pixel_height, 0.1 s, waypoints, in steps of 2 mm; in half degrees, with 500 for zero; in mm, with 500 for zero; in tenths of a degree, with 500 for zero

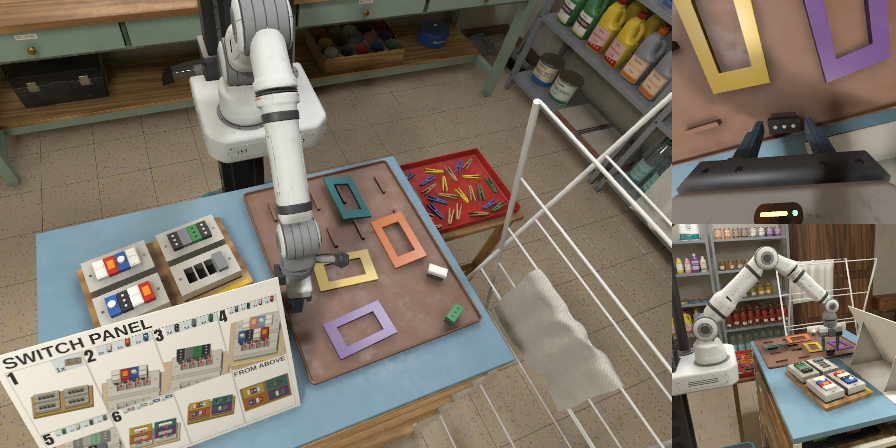R 2 887 439, 0 100 0, 17 0 -98, 58. Base. Camera 1779, 8 81 58, 99 -10 0

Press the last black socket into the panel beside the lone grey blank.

R295293446500499500477 B500500500
